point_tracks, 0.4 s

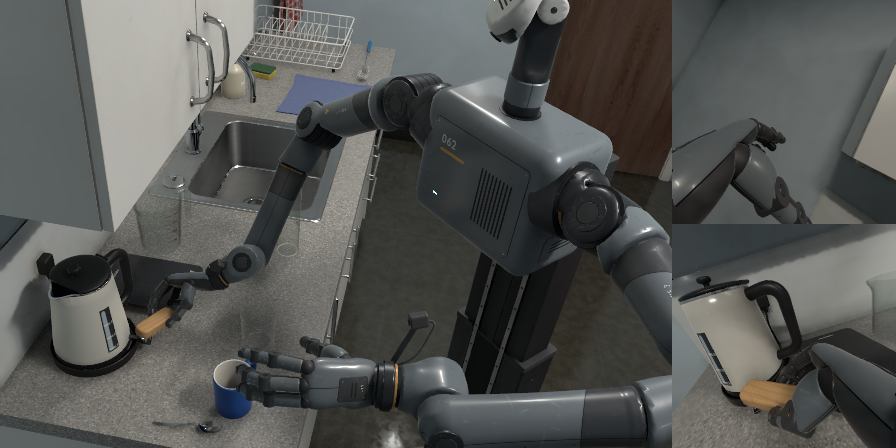R -383 204 1521, -48 86 -17, -82 -38 42, 29, tips 17 23 123, 25 69 125, 6 68 124, -14 43 56. L -78 175 935, -78 -20 60, 62 -9 78, 96, tips 17 13 122, 29 -106 123, 6 -107 125, -18 -107 121. Camera 1162, 8 -80 -60
0: (189.6, 267.8, 1.541)
1: (169.6, 320.1, 1.511)
2: (153.7, 310.4, 1.531)
3: (0.017, 0.023, 0.123)
4: (0.025, 0.069, 0.125)
5: (0.006, 0.068, 0.124)
6: (-0.014, 0.043, 0.056)
10: (347.2, 381.2, 0.863)
11: (305.7, 342.2, 0.980)
12: (246.8, 362.2, 0.890)
13: (0.017, 0.013, 0.122)
14: (0.029, -0.106, 0.123)
15: (0.006, -0.107, 0.125)
16: (-0.018, -0.107, 0.121)

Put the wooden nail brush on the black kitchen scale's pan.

0: (193.9, 253.8, 1.536)
1: (171.2, 304.4, 1.509)
2: (160.1, 297.6, 1.525)
3: (0.022, 0.060, 0.109)
4: (0.024, 0.049, 0.119)
5: (0.006, 0.051, 0.117)
6: (-0.013, 0.043, 0.056)
10: (346.9, 381.0, 0.863)
11: (305.5, 342.0, 0.980)
12: (246.5, 362.0, 0.889)
